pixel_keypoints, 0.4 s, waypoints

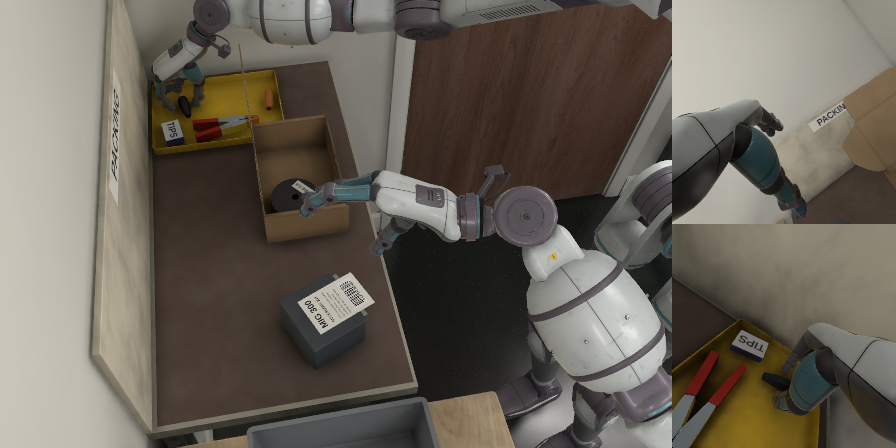R -360 -286 1546, 0 61 79, -97 18 -14, 21, tips 21 29 153, 23 87 155, 9 54 93. L 16 1 973, -70 38 60, 71 48 52, 119, tips 22 14 152, 30 -130 154, 6 -130 154. Base. Camera 1888, 0 -60 -80

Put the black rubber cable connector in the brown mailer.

R338257501352318500343320502t500515500i501487500m500500500 L572450501 B500500500
